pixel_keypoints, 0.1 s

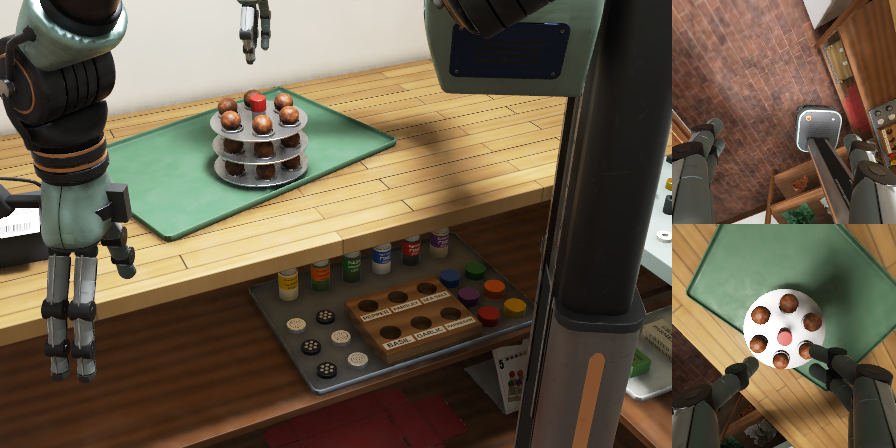R -147 -317 1489, 0 85 52, 13 -52 85, 54, tips 0 -36 145, 12 35 146, -12 35 146. L -217 80 763, 1 85 52, 9 -52 85, 126, tips 0 75 145, 12 -74 147, -12 -74 147. Base. Camera 1620, -1 -85 -52

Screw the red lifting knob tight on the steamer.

done
